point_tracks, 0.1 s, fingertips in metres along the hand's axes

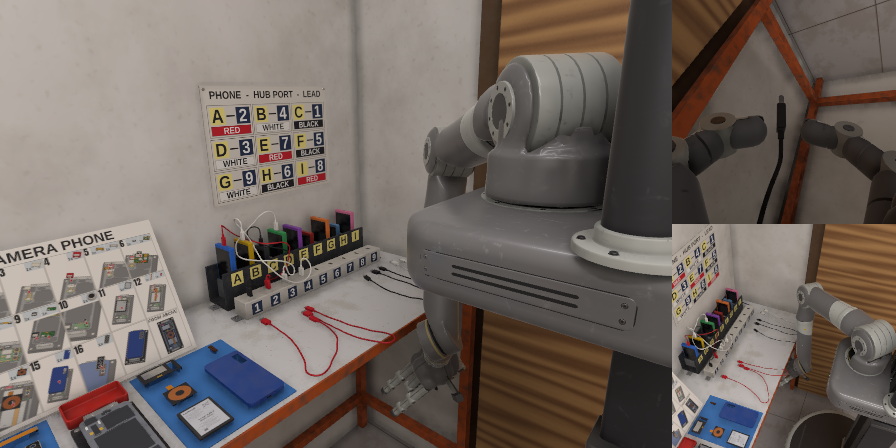R 258 424 1101, 12 65 75, -93 34 -14, 27, tips 0 -26 158, 30 125 157, 0 24 160, -30 124 158. Base. Camera 1267, -4 -96 -27
0: (434.5, 364.3, 1.012)
1: (439.8, 378.8, 1.105)
2: (424.1, 385.8, 1.098)
3 thumb: (0.000, -0.026, 0.158)
4 index: (0.030, 0.125, 0.157)
5 middle: (0.000, 0.024, 0.160)
6 ring: (-0.030, 0.124, 0.158)
base: (0.000, 0.000, 0.000)

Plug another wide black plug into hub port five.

0: (434.5, 364.3, 1.012)
1: (438.1, 379.5, 1.104)
2: (425.9, 384.9, 1.099)
3 thumb: (0.000, -0.020, 0.158)
5 middle: (0.000, 0.019, 0.160)
6 ring: (-0.030, 0.125, 0.157)
